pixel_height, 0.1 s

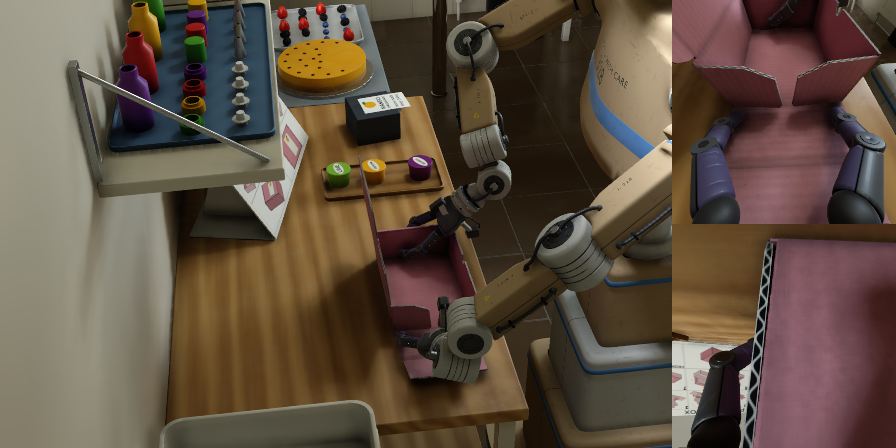R 70 1213 1574, -77 64 -5, 8 2 -100, 15, tips 0 -19 146, 0 13 144. L 112 1222 1326, -8 52 85, 100 0 10, 102, tips 0 61 147, 0 -57 148. Base. Camera 1237, -3 59 81, 100 6 0

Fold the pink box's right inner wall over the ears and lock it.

R402245028498497499503t500500500i500504502 L434334011499500499507t500502500i500495499
